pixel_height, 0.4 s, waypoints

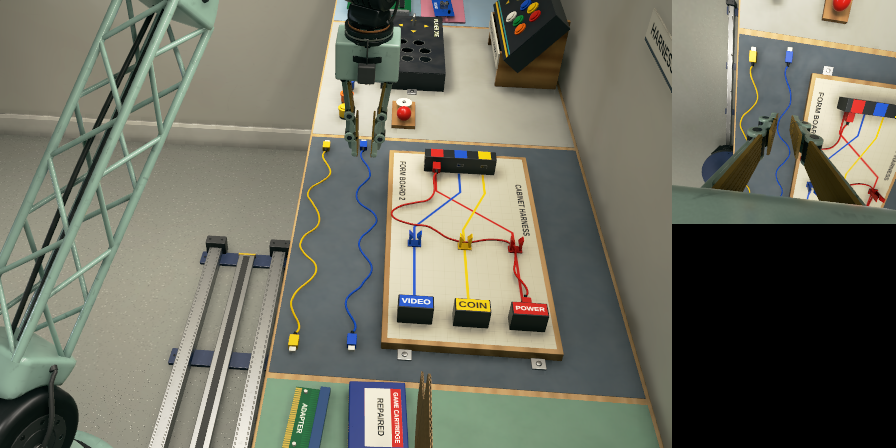R 69 874 1285, 0 100 -1, 100 0 -8, 26. Base. Camera 978, 1 65 76, 100 -1 0

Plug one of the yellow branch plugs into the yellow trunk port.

R323122075501501500500 B500500500
